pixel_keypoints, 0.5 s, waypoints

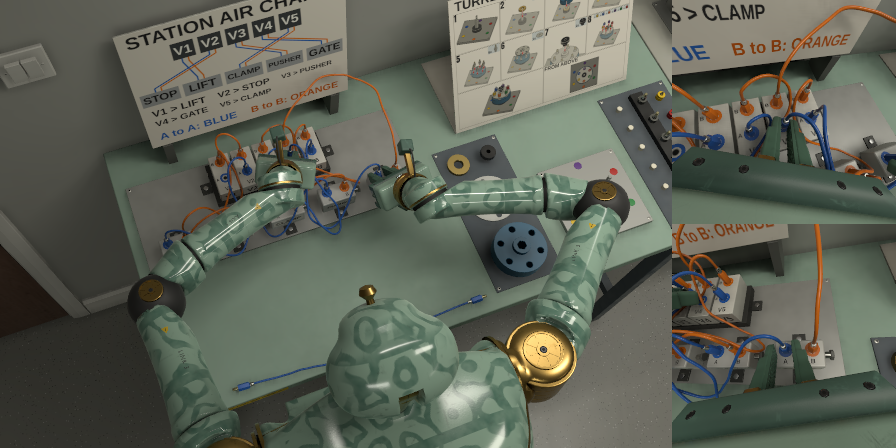R 89 -98 1567, -38 -27 89, 86 -46 23, 22. L -93 -135 1558, 2 -37 93, 99 11 2, 10. Base. Camera 1461, 3 -39 -92

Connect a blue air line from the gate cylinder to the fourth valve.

R570446500 L448425500462401500443397500 B500500500
